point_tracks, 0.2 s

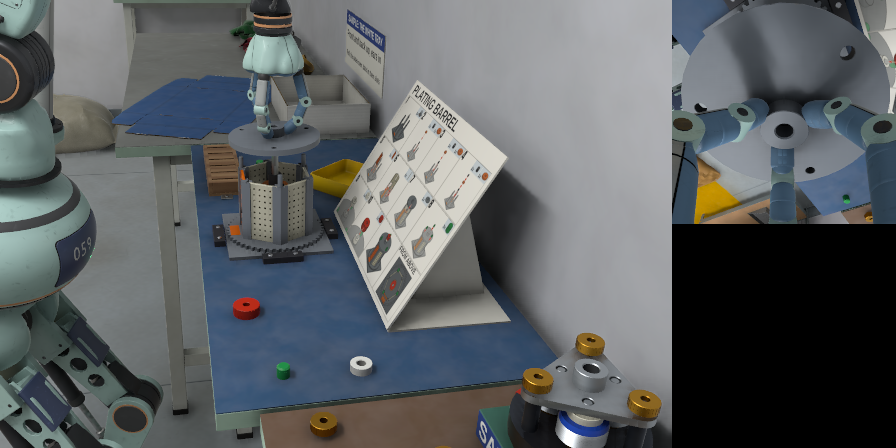R -101 -160 1176, -2 90 43, 67 33 -66, 27, tips 0 -20 146, 17 13 146, -21 11 147. Base. Camera 556, 3 -90 -43
0: (272.4, 50.8, 1.125)
1: (264.6, 121.3, 1.192)
2: (282.3, 128.3, 1.160)
3: (0.000, -0.020, 0.146)
4: (0.017, 0.013, 0.146)
5: (-0.021, 0.011, 0.147)
base: (0.000, 0.000, 0.000)

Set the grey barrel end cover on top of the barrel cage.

0: (273.1, 52.4, 1.129)
1: (267.3, 123.8, 1.190)
2: (280.0, 128.5, 1.169)
3: (0.000, 0.000, 0.136)
4: (-0.006, -0.004, 0.131)
5: (0.008, -0.004, 0.130)
